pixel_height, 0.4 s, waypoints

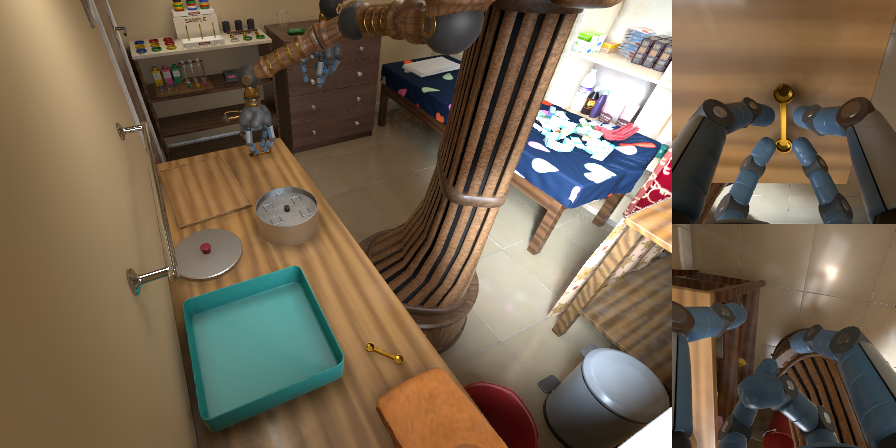R -55 579 1524, -13 99 3, 97 14 -19, 19, tips 0 -64 179, 23 0 179, 0 -26 113, -22 -1 179. L -303 762 1302, 0 100 0, -95 0 32, 33, tips 0 26 179, 27 0 179, 0 -26 178, -27 0 179. Base. Camera 798, 1 67 74, 100 -1 0

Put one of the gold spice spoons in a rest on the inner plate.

R320080219500500500501t500500500i500500500m500500500r500500500 L259150017t500500500i500500500m500501500r501500500 B500500500
